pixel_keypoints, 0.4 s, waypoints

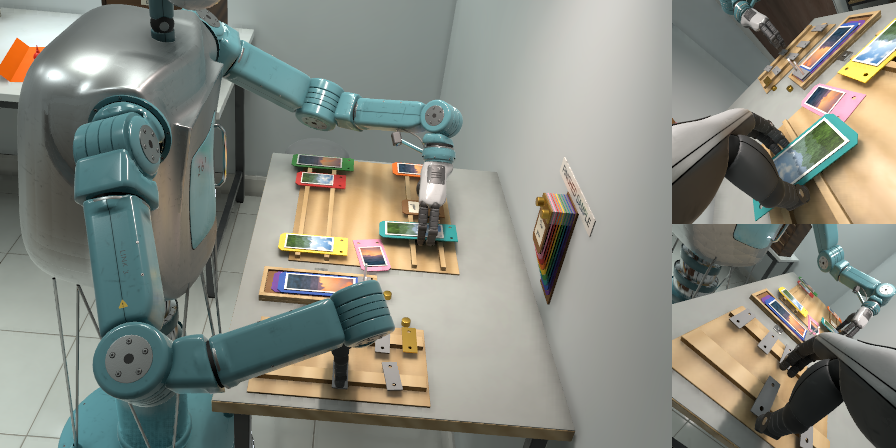R 8 207 1059, -7 81 58, 4 -58 81, 66, tips 15 6 124, 21 87 125, 4 87 125. L 176 11 1396, -7 83 56, 4 -56 83, 55, tips 15 -12 125, 21 -82 125, 4 -83 125. Base. Camera 808, 7 -82 -56

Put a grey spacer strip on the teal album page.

Rt500499500i500500500m500499500 L550438418541506419543533425t500496500i500503500m500501500
